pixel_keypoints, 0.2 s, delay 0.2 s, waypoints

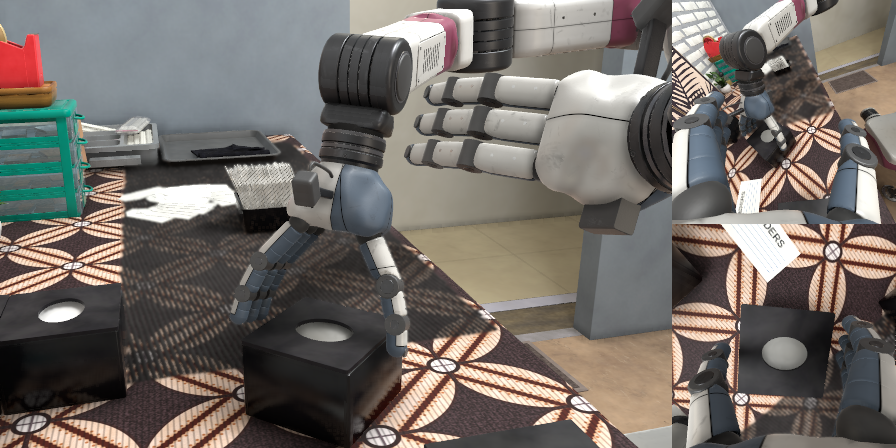R -14 90 648, -18 98 0, -93 -17 31, 126, tips 0 -74 145, 23 72 147, 0 72 147, -23 72 147. L 135 -47 516, -31 -1 95, 90 32 29, 126, tips 0 76 145, 23 -74 147, 0 -74 147, -23 -74 147. Camera 1196, 0 -95 -31

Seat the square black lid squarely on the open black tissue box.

R512377510560588491413539491t500500500i500500500m500500500r500500500 L796379500
